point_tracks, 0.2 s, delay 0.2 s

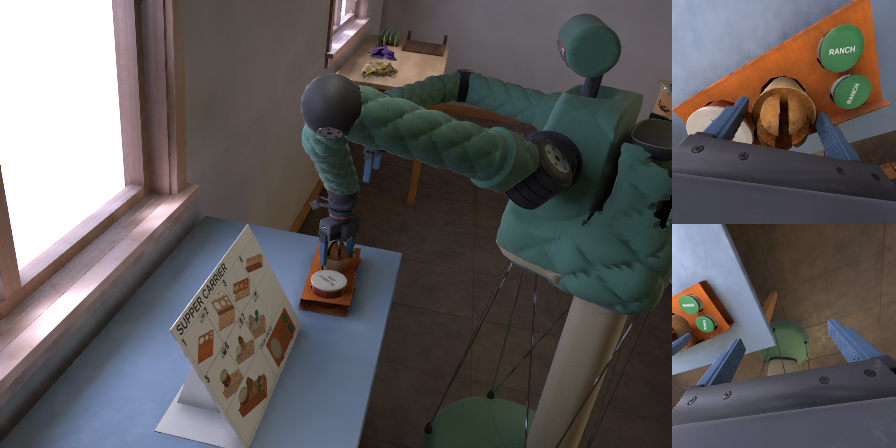R 112 -164 1921, -10 88 47, 30 -42 86, 110. L 1 89 1725, -10 88 47, 74 -25 63, 89. Base. Camera 972, 10 -88 -47
0: (376.0, 134.2, 1.865)
1: (365.4, 177.9, 1.865)
2: (375.9, 163.4, 1.976)
10: (339.6, 216.8, 1.669)
11: (349.4, 249.1, 1.759)
12: (320.7, 260.3, 1.691)
base: (0.000, 0.000, 0.000)

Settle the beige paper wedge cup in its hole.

0: (376.0, 134.2, 1.865)
1: (365.4, 177.9, 1.865)
2: (375.9, 163.5, 1.977)
10: (339.4, 216.8, 1.669)
11: (348.8, 249.3, 1.758)
12: (321.3, 260.0, 1.692)
